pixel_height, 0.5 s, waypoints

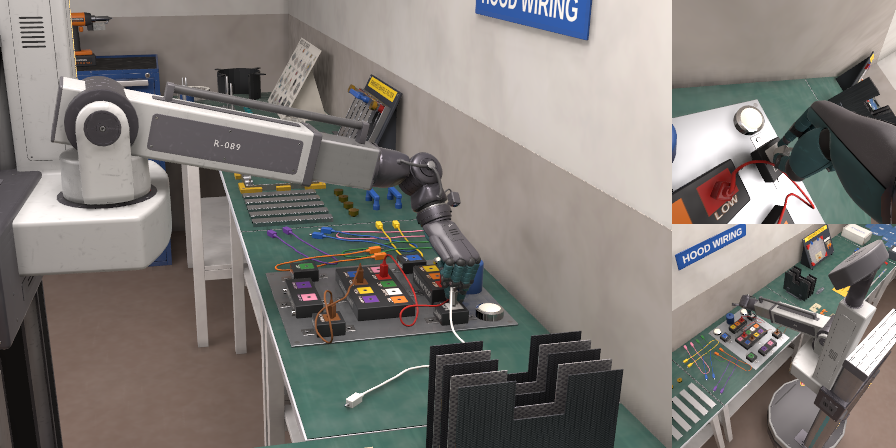R 220 625 1419, -8 100 -4, 62 2 -78, 0, tips 13 36 122, 16 58 121, 7 33 71, -8 29 64, -18 31 57. Base. Camera 678, 0 33 95, 100 0 0

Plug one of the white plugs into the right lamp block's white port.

R454296048500500500500t505528487i505474489m500500500r499500498l500500500 B500500500
